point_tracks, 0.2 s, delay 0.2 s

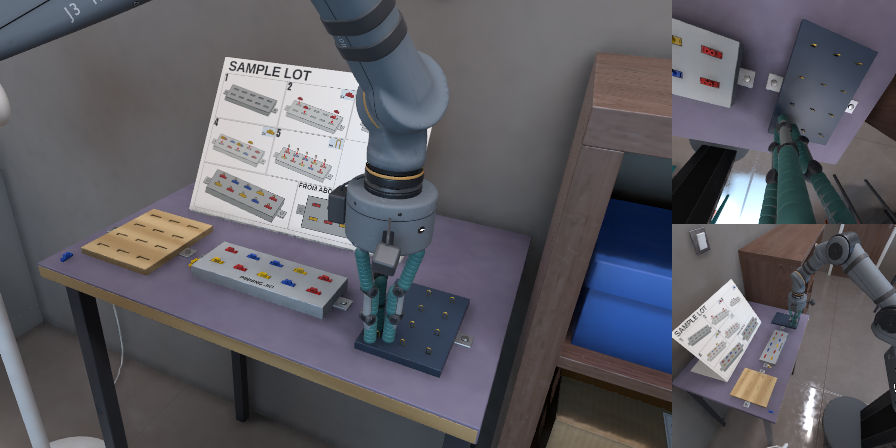R 55 134 648, -4 88 47, 82 -24 52, 12. Base. Camera 441, 4 -89 -46
0: (385.8, 247.3, 0.591)
1: (368.1, 332.4, 0.639)
2: (387.4, 323.8, 0.656)
base: (0.000, 0.000, 0.000)

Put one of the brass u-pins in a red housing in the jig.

0: (385.8, 247.2, 0.591)
1: (371.7, 330.7, 0.642)
2: (384.1, 325.2, 0.653)
